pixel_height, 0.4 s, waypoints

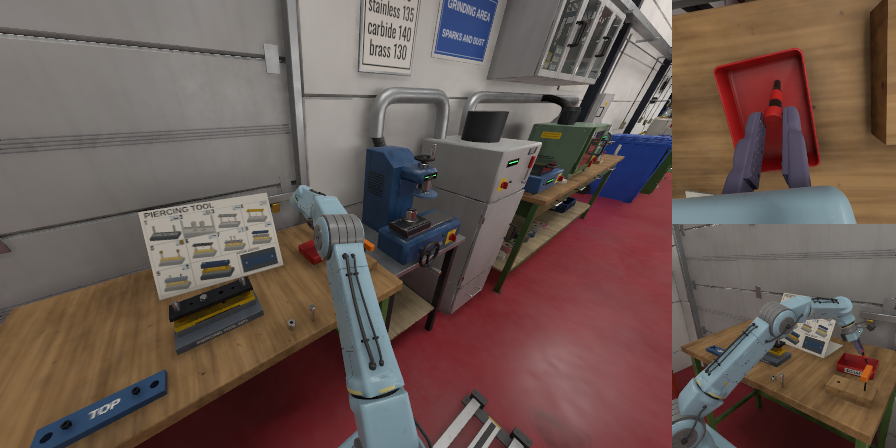R -39 468 797, 37 87 32, 64 1 -77, 16. Base. Camera 585, 0 48 88, 100 0 0

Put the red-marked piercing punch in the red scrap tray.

R326239076500500500484
